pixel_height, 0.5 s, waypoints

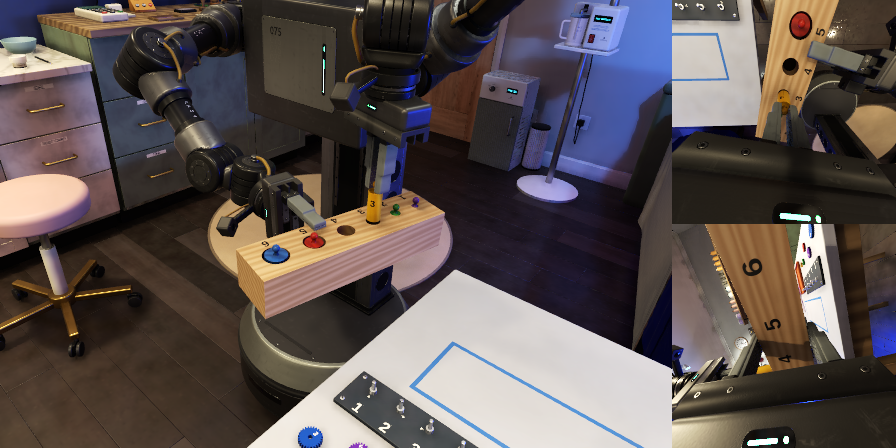R -16 371 576, 55 4 -83, 3 100 7, 61. L 66 280 592, -3 100 3, -58 -4 81, 9. Camera 482, 2 51 86, 100 -3 0

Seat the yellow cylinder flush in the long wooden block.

R315240113499500498489 L377188190502500502499
